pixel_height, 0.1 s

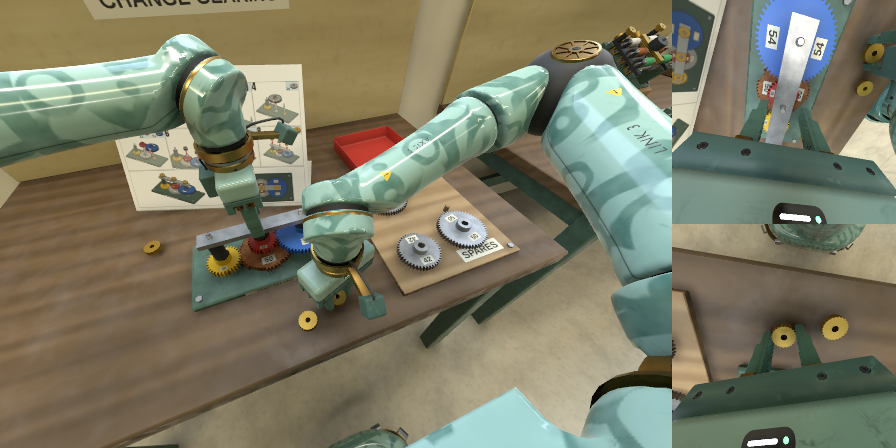R 2 403 184, 0 100 0, -74 0 -67, 31. L -141 306 278, 1 100 1, 36 0 -93, 44. Base. Camera 410, 0 75 66, 100 0 0

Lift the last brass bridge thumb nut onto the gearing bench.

R336295005500500500494 L255223093
